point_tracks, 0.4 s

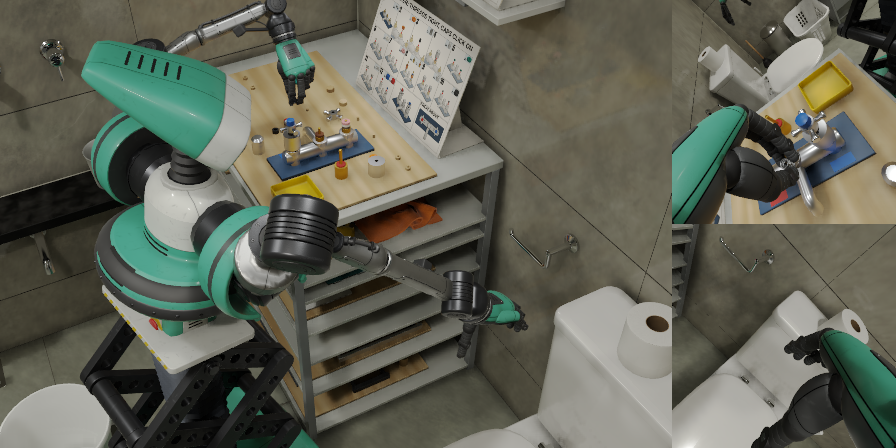R 272 204 1428, 3 74 67, 77 -44 45, 96, tips 15 -12 123, 21 106 124, 4 106 125, -13 107 122, -28 104 102. L -105 -309 1916, 4 74 67, -46 -58 67, 4, tips 15 -37 124, 24 -54 125, 7 -57 126, -10 -42 57, -22 -41 51. Base. Camera 2045, -4 -75 -67
0: (489.7, 289.1, 1.348)
1: (461.1, 350.5, 1.401)
2: (504.7, 318.5, 1.454)
3: (0.015, -0.012, 0.123)
4: (0.021, 0.106, 0.124)
5: (0.004, 0.106, 0.125)
6: (-0.013, 0.107, 0.122)
7: (-0.028, 0.104, 0.102)
10: (288.4, 53.9, 1.836)
11: (290.1, 94.9, 1.924)
12: (294.1, 99.5, 1.908)
13: (0.015, -0.037, 0.124)
14: (0.024, -0.054, 0.125)
15: (0.007, -0.057, 0.126)
16: (-0.010, -0.042, 0.057)
17: (-0.022, -0.041, 0.051)
base: (0.000, 0.000, 0.000)

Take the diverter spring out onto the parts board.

0: (489.8, 289.0, 1.348)
1: (461.2, 350.5, 1.401)
2: (504.8, 318.4, 1.454)
10: (271.7, 76.5, 1.904)
11: (274.0, 115.5, 1.991)
12: (277.2, 119.4, 1.977)
13: (0.015, -0.044, 0.122)
14: (0.023, -0.051, 0.124)
15: (0.006, -0.052, 0.124)
16: (-0.011, -0.042, 0.057)
17: (-0.021, -0.041, 0.051)
